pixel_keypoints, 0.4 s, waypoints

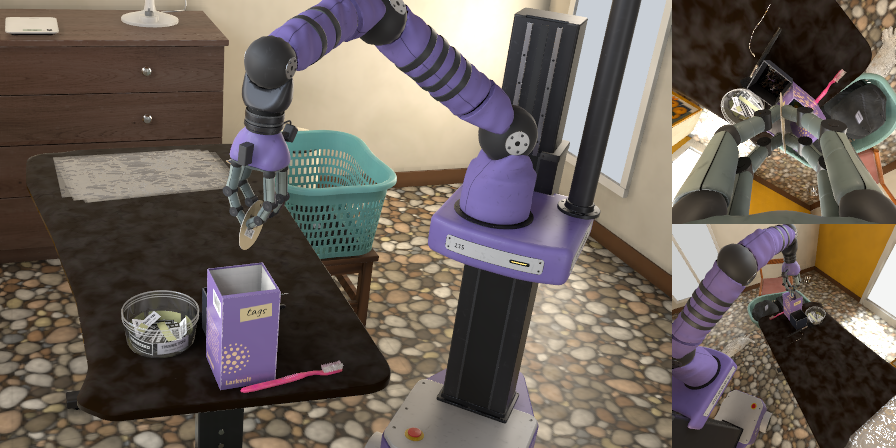R -130 -13 1314, -14 89 44, 87 32 -38, 0, tips 19 -8 146, 18 4 146, -18 6 146, -18 -5 146. Camera 824, 8 -90 -43

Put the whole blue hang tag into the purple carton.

R413401463406507465415513463t500512494i500483491m500481490r500520489
